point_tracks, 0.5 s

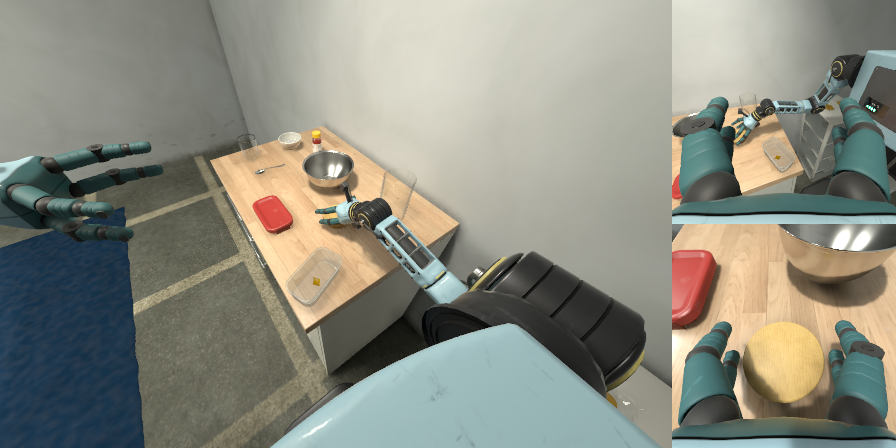R 1 -50 765, -44 -12 89, 84 -41 36, 109, tips 19 -63 132, 19 62 132, -19 62 132, -19 -62 132. L -262 -48 286, 97 -12 23, 25 71 -66, 112, tips 19 66 131, 19 -66 131, -19 -66 131, -19 66 131. Camera 586, 0 -66 -75
0: (353.2, 210.9, 0.657)
1: (319.0, 216.0, 0.742)
2: (350.7, 201.4, 0.787)
3: (0.019, -0.063, 0.132)
4: (0.019, 0.062, 0.132)
5: (-0.019, 0.062, 0.132)
6: (-0.019, -0.062, 0.132)
10: (6.4, 193.6, 0.258)
11: (107.6, 222.1, 0.242)
12: (145.5, 158.5, 0.329)
13: (0.019, 0.066, 0.131)
14: (0.019, -0.066, 0.131)
15: (-0.019, -0.066, 0.131)
16: (-0.019, 0.066, 0.131)

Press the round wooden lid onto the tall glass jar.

0: (352.1, 212.4, 0.668)
1: (319.8, 216.7, 0.754)
2: (348.8, 203.3, 0.797)
3: (0.019, -0.056, 0.132)
4: (0.019, 0.056, 0.131)
5: (-0.019, 0.064, 0.132)
6: (-0.019, -0.065, 0.132)
10: (6.4, 193.7, 0.257)
11: (107.6, 222.3, 0.242)
12: (145.5, 158.5, 0.329)
